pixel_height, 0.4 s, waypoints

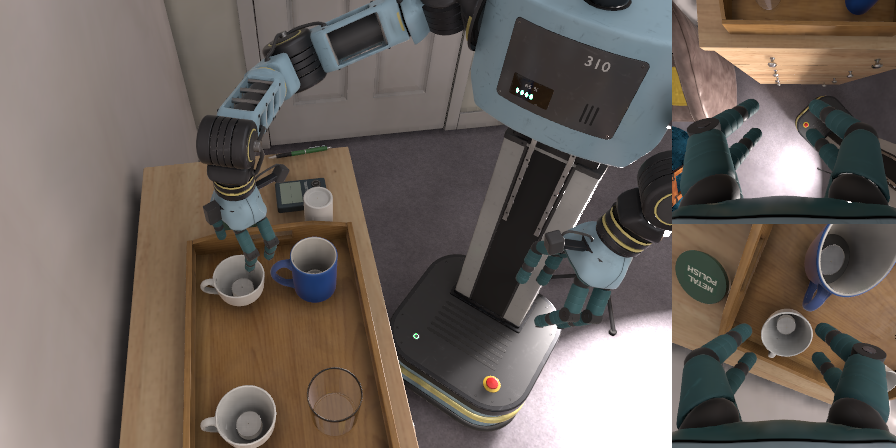R -147 734 540, -2 100 -2, 64 0 -77, 66, tips 18 -41 131, 19 41 131, -19 41 131, -19 -41 131. L 284 653 390, -37 93 -6, -15 0 99, 51, tips 19 34 131, 19 -34 131, -19 -34 131, -19 34 131. Camera 873, 0 78 62, 100 0 0

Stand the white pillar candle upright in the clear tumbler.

R306174173493477506502t500500500i500501500m500501500r500499500 L543296220500500500501t500500500i500500500m500500500
